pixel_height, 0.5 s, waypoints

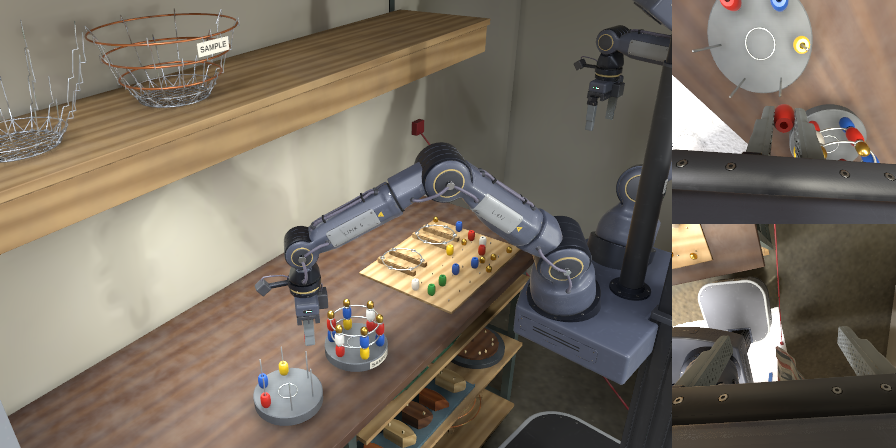R 721 615 1657, 0 100 0, 73 0 69, 110. L -95 849 1040, 1 100 0, -12 0 99, 19. Base. Camera 993, -2 48 87, 100 4 0

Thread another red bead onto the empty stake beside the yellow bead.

R599119378 L304337142500500501491 B500500500
